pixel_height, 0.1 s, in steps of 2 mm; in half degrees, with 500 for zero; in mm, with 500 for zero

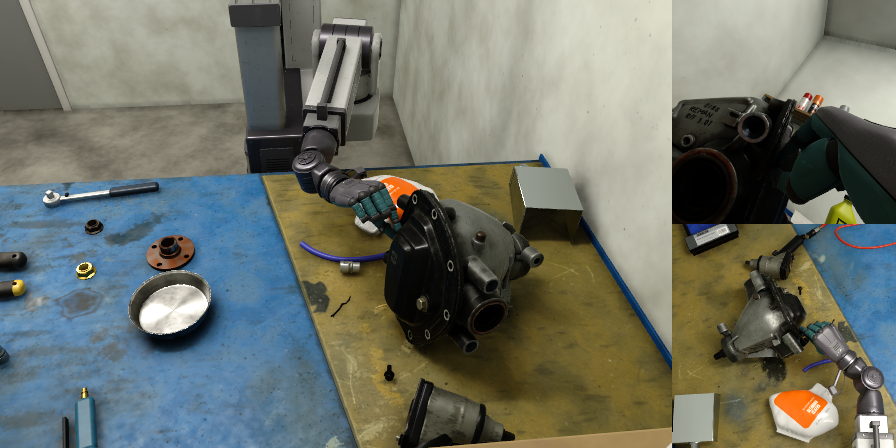R 108 645 671, 55 48 -68, 29 -88 -39, 0, tips 14 37 122, 17 59 122, 7 32 72, -8 28 65, -17 31 57. Camera 1703, 0 69 73, 100 0 0

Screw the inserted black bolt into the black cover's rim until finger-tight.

R394228530509502503500t504523490i503482494m500501499r500500498l500500500
